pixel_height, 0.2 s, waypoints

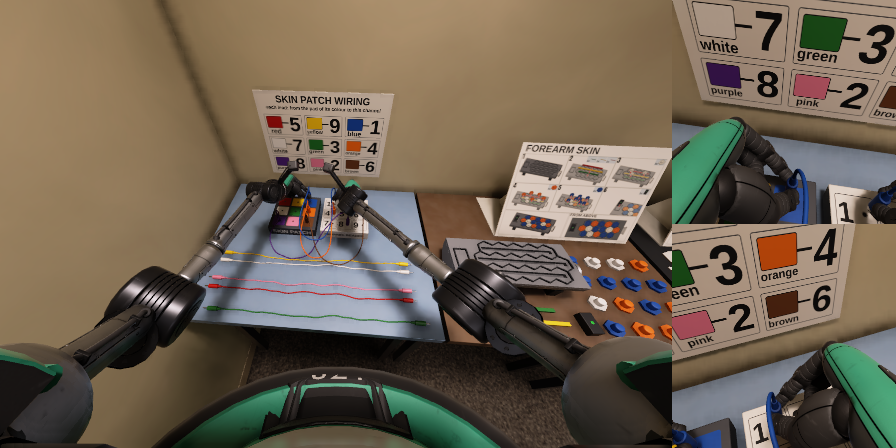R 3 536 574, -49 77 41, 64 0 77, 0, tips 14 36 125, 16 57 126, 7 45 63, -10 43 56, -22 42 51. L -100 536 585, 61 77 21, 34 0 -94, 0, tips 14 -36 124, 16 -58 126, 7 -45 63, -10 -43 56, -21 -42 51. Base. Head 0 49. Camera 618, 0 77 64, 100 0 0

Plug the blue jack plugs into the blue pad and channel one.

R336195081500500500499t502507498i501493498m500499502r500499501l501499502 L306193080500500500501t501494498i501505498m499500502r500500501l500500501 B500500500 E500500
